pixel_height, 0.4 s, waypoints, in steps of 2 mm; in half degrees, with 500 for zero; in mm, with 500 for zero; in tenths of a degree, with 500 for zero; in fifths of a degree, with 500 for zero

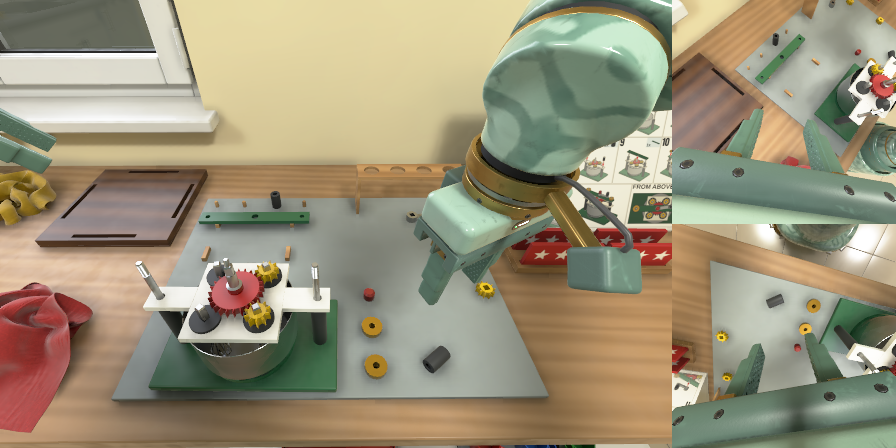R 121 259 202, -5 100 8, -89 -1 -46, 50. L -366 191 348, 53 79 30, 48 0 -88, 50. Base. Head 0 42. Camera 1280, 0 67 74, 100 0 0

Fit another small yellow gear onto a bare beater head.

R511261502496515497500 L037149545 B500500500
